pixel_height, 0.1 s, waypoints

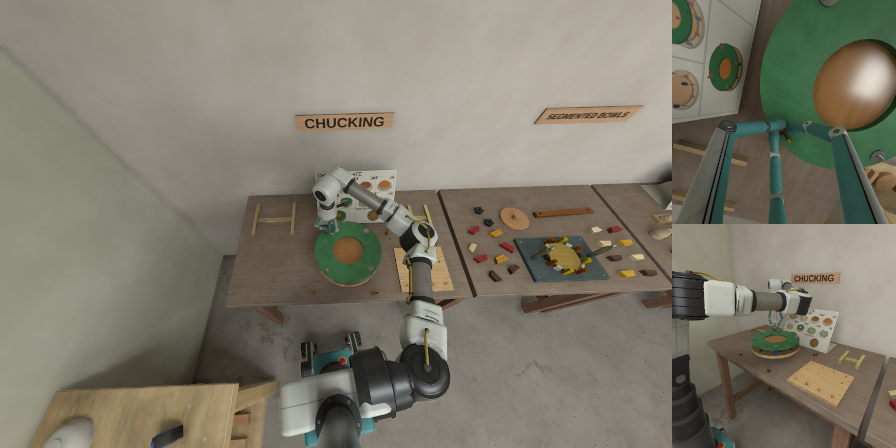R -39 899 521, 0 100 0, -17 0 -99, 8, tips 0 -3 195, -3 11 195, -12 -11 195. Base. Head -10 58. Camera 1007, -1 85 53, 100 1 0

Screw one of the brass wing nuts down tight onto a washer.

R326230108500574500492t500499501i500490499m513510499 B500501500 E503501
